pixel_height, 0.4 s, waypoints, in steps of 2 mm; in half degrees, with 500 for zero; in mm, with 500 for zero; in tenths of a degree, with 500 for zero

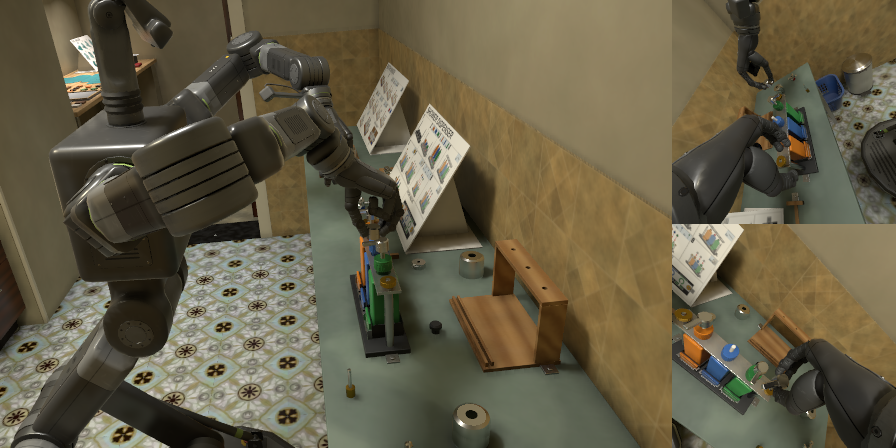R 36 406 819, 0 100 0, 97 0 23, 15, tips 14 32 124, 24 62 125, 7 62 125, -10 43 56, -22 42 51. L -45 397 1065, 0 100 0, -37 0 93, 36, tips 15 -21 124, 24 -72 126, 7 -73 125, -10 -40 66, -22 -39 59. Base. Camera 1470, -3 43 90, 100 7 0

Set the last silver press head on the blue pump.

R372204540501449500486t503525490i497485494m499489495r499500500l501499501 L326174537500500500501t500501500i500500500m500500500r500500499l501500499 B500500500
